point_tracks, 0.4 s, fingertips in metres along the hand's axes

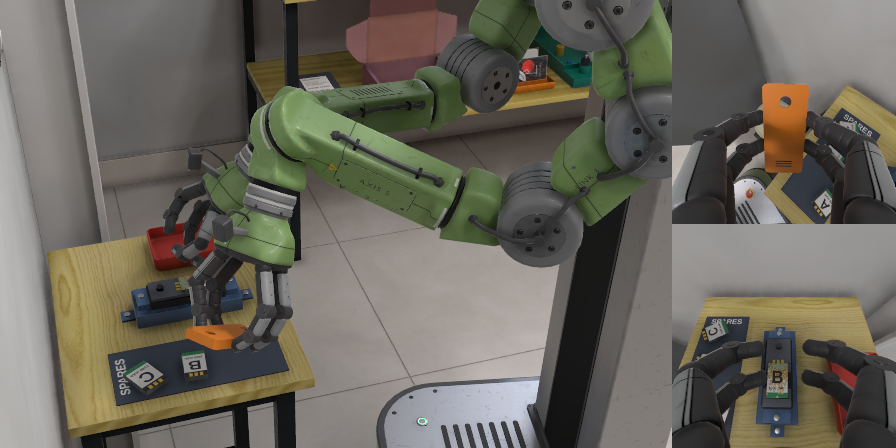R -220 36 1367, -68 70 21, -33 -54 77, 37, tips 18 -26 130, 18 27 131, -18 27 131, -18 -27 131. L -126 129 1161, -29 95 5, -83 -28 48, 40, tips 18 28 146, 18 -27 146, -18 -27 146, -18 28 146. Base. Camera 1552, 1 -82 -57
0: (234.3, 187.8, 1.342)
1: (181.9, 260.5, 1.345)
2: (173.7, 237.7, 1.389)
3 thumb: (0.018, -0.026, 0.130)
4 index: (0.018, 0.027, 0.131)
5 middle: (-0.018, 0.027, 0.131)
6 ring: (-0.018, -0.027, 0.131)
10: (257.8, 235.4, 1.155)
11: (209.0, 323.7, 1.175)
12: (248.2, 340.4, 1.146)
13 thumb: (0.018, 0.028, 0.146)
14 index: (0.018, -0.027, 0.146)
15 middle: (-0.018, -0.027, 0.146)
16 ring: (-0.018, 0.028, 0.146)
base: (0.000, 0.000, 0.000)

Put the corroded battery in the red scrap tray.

0: (236.0, 194.1, 1.332)
1: (182.2, 266.3, 1.337)
2: (175.2, 243.1, 1.381)
10: (275.0, 257.9, 1.125)
11: (226.9, 353.5, 1.118)
12: (261.5, 364.4, 1.103)
13 thumb: (0.018, 0.007, 0.139)
14 index: (0.018, 0.004, 0.134)
15 middle: (-0.018, 0.004, 0.134)
16 ring: (-0.018, -0.004, 0.134)
